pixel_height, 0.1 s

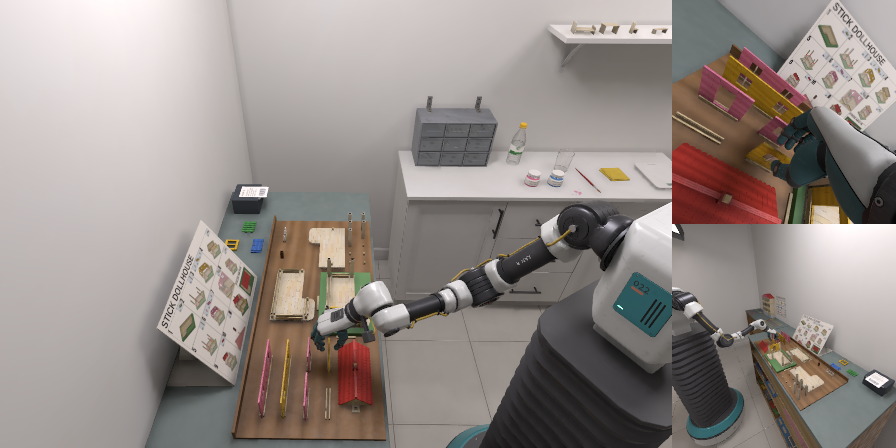R -16 1020 707, -7 100 0, -100 -7 1, 24, tips 15 28 124, 21 67 125, 4 67 126, -12 67 122, -28 69 109. Base. Camera 1119, 0 63 77, 100 0 0

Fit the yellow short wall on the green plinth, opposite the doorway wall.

R329347090500500500501t500500500i500500500m500500500r500500500l500500500 B500500500
